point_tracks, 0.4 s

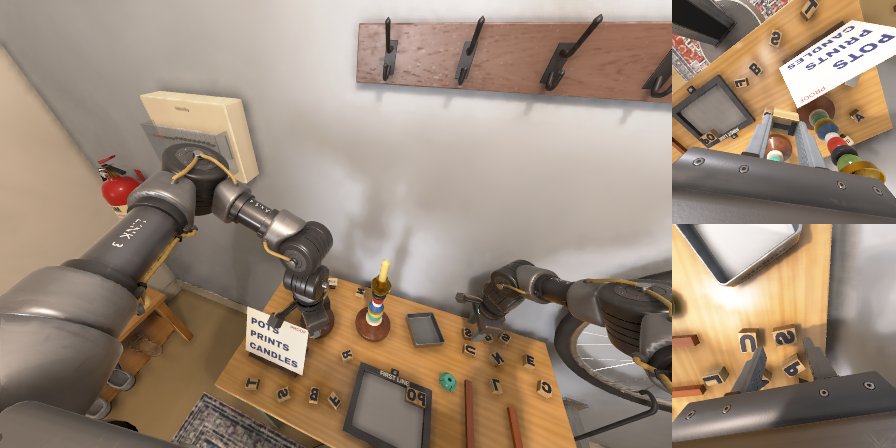R 462 354 767, 0 76 65, 23 -63 74, 52. L -60 268 601, 0 76 65, -42 -59 69, 33. Base. Camera 822, 0 -76 -65
0: (488.3, 310.0, 0.690)
1: (475.3, 339.2, 0.741)
2: (470.6, 318.4, 0.794)
10: (309.0, 300.3, 0.523)
11: (308.8, 316.2, 0.619)
12: (315.9, 334.2, 0.583)
base: (0.000, 0.000, 0.000)

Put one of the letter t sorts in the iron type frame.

0: (487.7, 309.8, 0.691)
1: (474.7, 339.1, 0.742)
2: (470.0, 318.3, 0.795)
10: (308.9, 300.4, 0.523)
11: (310.8, 321.6, 0.608)
12: (313.5, 328.4, 0.594)
